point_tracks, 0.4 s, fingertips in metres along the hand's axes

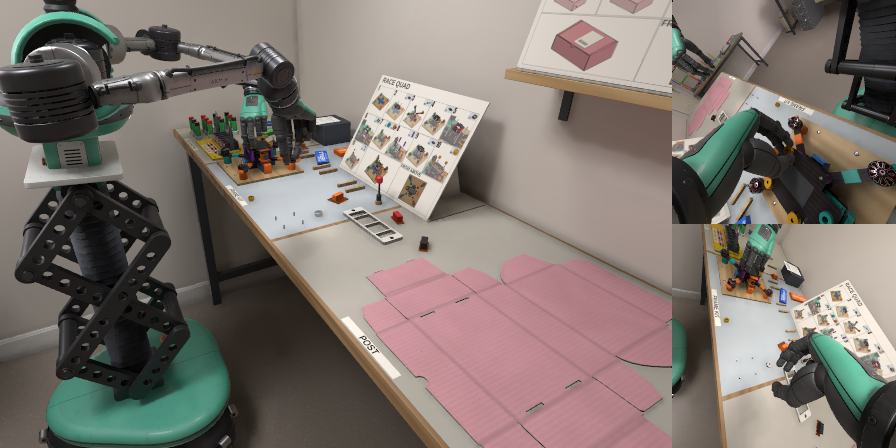R -97 -144 930, 1 88 47, 22 -46 86, 23, tips 15 28 124, 23 66 125, 6 66 125, -10 41 66, -21 39 60. L -249 -235 1305, 2 88 47, -3 -47 88, 6, tips 15 -34 124, 24 -57 125, 6 -54 125, -10 -43 56, -22 -42 51. Base. Camera 494, -1 -88 -47
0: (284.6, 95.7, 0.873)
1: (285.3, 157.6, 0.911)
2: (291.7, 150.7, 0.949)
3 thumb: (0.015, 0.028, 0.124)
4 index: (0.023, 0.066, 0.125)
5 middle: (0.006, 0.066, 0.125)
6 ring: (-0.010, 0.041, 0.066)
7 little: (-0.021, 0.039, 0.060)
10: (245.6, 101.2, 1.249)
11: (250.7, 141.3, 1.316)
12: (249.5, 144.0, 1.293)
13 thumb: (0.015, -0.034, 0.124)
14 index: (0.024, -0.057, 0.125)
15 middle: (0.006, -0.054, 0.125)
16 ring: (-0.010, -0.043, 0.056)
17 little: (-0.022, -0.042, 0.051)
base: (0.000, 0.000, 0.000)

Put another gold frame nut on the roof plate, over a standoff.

0: (284.8, 95.8, 0.873)
1: (285.4, 157.7, 0.911)
2: (291.8, 150.8, 0.948)
6 ring: (-0.010, 0.040, 0.066)
10: (244.8, 101.6, 1.246)
11: (252.0, 142.4, 1.308)
12: (246.3, 143.9, 1.296)
13 thumb: (0.015, -0.045, 0.121)
14 index: (0.022, -0.051, 0.123)
15 middle: (0.006, -0.051, 0.123)
16 ring: (-0.011, -0.043, 0.056)
